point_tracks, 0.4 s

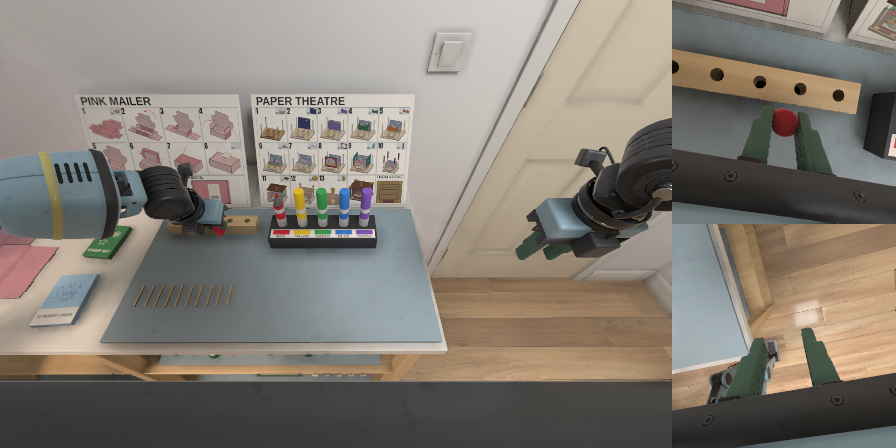R 332 46 455, 0 50 86, 100 0 0, 36. L -293 1 678, 3 26 96, 100 3 -4, 23. Base. Head 0 50. Camera 1395, 0 -64 -77
0: (596.3, 211.4, 0.352)
1: (519.8, 250.6, 0.455)
2: (553.9, 250.6, 0.455)
10: (189.3, 208.2, 0.563)
11: (223.9, 223.9, 0.678)
12: (206.9, 223.3, 0.679)
base: (0.000, 0.000, 0.000)
head: (0.000, 0.875)

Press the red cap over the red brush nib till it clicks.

0: (596.7, 211.5, 0.351)
1: (520.0, 250.7, 0.455)
2: (554.0, 250.7, 0.455)
10: (187.6, 174.3, 0.505)
11: (224.4, 199.1, 0.618)
12: (216.3, 197.7, 0.621)
